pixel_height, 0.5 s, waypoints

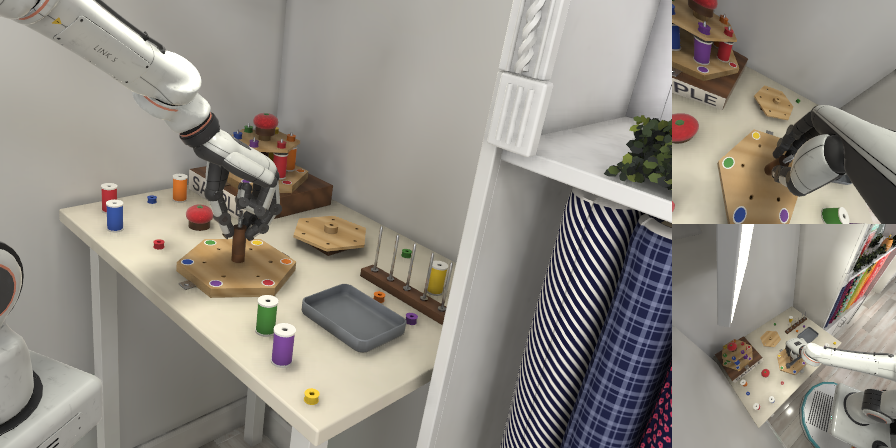R -114 500 1064, 0 100 1, 91 0 42, 12, tips 21 49 176, 34 80 178, 8 84 178, -15 61 80, -31 59 72. Camera 587, 5 41 91, 99 -12 0

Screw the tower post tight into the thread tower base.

R239226087499595501488t504528489i497486494m500484493r500500500l501500500
